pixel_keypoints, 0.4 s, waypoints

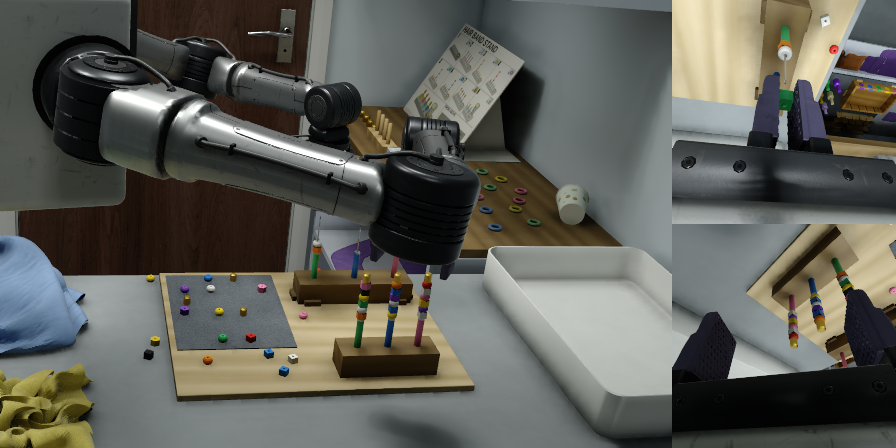R 110 50 1406, -11 91 39, -92 -24 30, 94. L -24 -39 1693, -11 91 39, -23 -41 89, 12. Base. Camera 831, 11 -91 -39

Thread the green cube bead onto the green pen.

R587434500 L493369501484463500486471503 B500500500
